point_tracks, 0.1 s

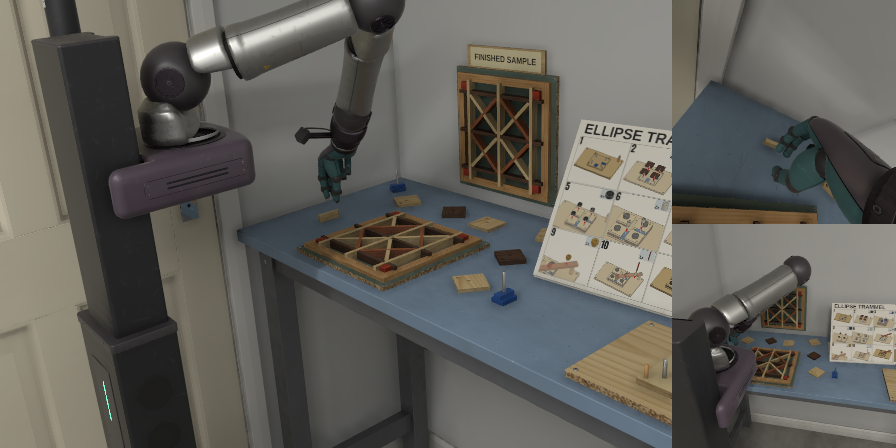R -6 -67 1754, 7 93 37, -36 -32 88, 20, tips 15 30 124, 23 65 126, 6 64 126, -10 40 66, -22 39 59. Base. Camera 1508, -8 -93 -35
0: (328.0, 141.4, 1.710)
1: (335.3, 195.8, 1.737)
2: (329.0, 190.7, 1.772)
3: (0.015, 0.030, 0.124)
4: (0.023, 0.065, 0.126)
5: (0.006, 0.064, 0.126)
6: (-0.010, 0.040, 0.066)
7: (-0.022, 0.039, 0.059)
base: (0.000, 0.000, 0.000)

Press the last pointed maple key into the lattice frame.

0: (320.9, 141.4, 1.755)
1: (328.7, 193.9, 1.786)
2: (320.3, 188.9, 1.819)
3: (0.015, 0.029, 0.124)
4: (0.023, 0.065, 0.125)
7: (-0.021, 0.039, 0.059)
